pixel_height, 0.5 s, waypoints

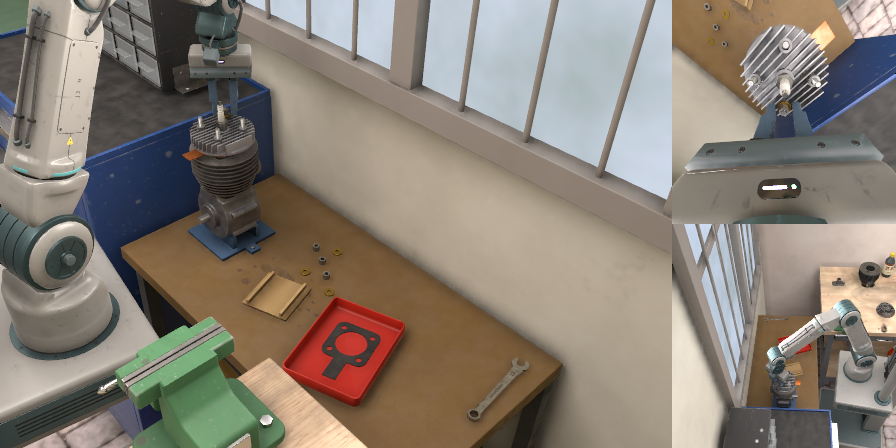R -203 665 1213, 0 100 0, -100 0 -7, 24. Base. Camera 943, 1 61 79, 100 -2 0

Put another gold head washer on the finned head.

R235087336501481500504
